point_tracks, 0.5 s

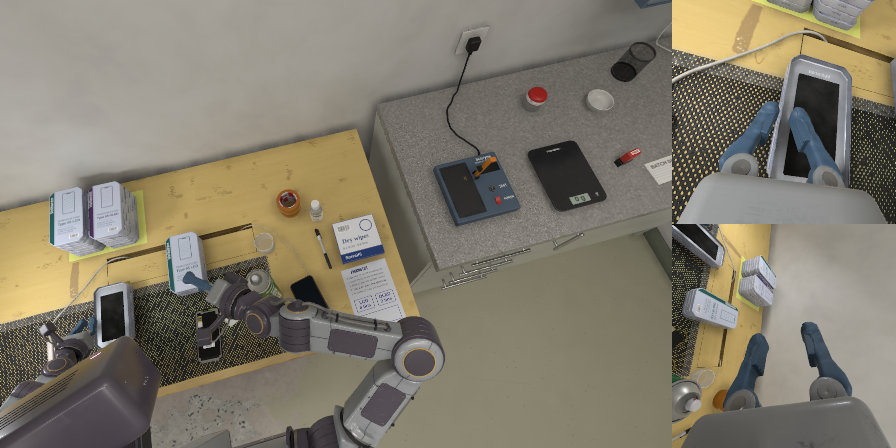R -279 120 757, -86 -27 44, -29 -46 -84, 36. L -710 284 1066, -18 -47 87, 97 -24 8, 12. Base. Camera 1913, -1 -35 -94
0: (241.7, 303.5, 0.704)
1: (205.6, 286.4, 0.781)
2: (189.0, 277.5, 0.733)
10: (68.1, 354.9, 0.962)
11: (92.0, 321.0, 1.067)
12: (80.8, 323.9, 1.065)
base: (0.000, 0.000, 0.000)

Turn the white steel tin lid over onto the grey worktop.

0: (241.8, 303.5, 0.704)
1: (205.7, 286.4, 0.781)
2: (189.1, 277.5, 0.733)
10: (72.0, 352.5, 0.977)
11: (95.2, 319.3, 1.082)
12: (84.1, 322.1, 1.080)
